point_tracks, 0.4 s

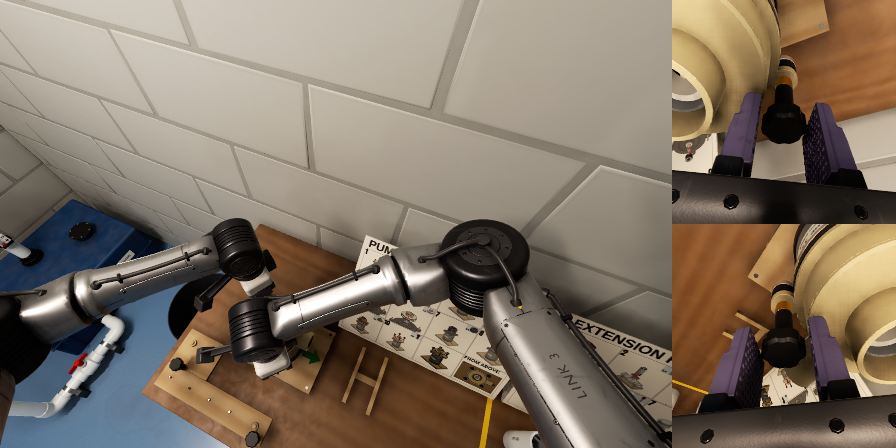R -117 248 596, 0 54 84, -39 -77 50, 37. L -168 132 672, 0 54 84, -57 -69 45, 34. Base. Camera 877, 0 -54 -84
0: (262.0, 337.3, 0.495)
1: (278.5, 366.8, 0.582)
2: (270.0, 337.8, 0.610)
10: (243.9, 259.4, 0.571)
11: (252.0, 274.4, 0.684)
12: (263.4, 294.0, 0.660)
base: (0.000, 0.000, 0.000)

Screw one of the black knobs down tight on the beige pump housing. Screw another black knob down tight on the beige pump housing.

0: (261.8, 337.5, 0.495)
1: (269.0, 362.3, 0.586)
2: (279.1, 342.1, 0.606)
10: (243.9, 259.3, 0.571)
11: (260.6, 275.7, 0.682)
12: (254.6, 292.7, 0.661)
